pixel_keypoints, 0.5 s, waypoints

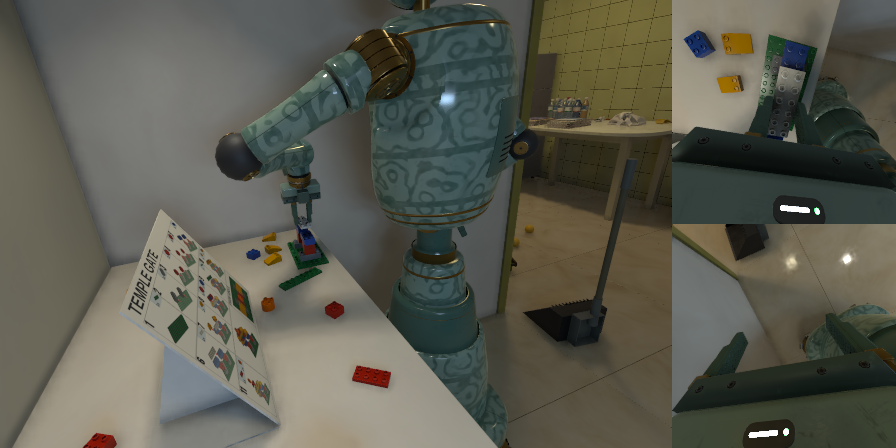R 454 10 1270, 52 77 37, 8 39 -92, 110. L -104 -15 1048, 2 86 51, 95 -17 25, 31. Base. Camera 1240, -8 -93 -37

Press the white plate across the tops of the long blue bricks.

R606464500 L464446504473495503460499505 B500500500
